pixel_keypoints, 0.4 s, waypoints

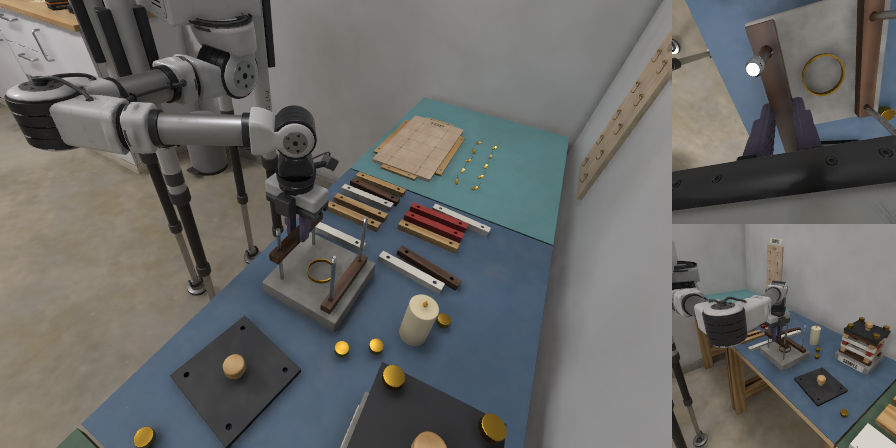R -78 16 679, -6 73 69, 86 39 -34, 21. Base. Camera 613, 6 -72 -69

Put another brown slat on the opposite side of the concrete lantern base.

R460481574455538563467547568 B500500500
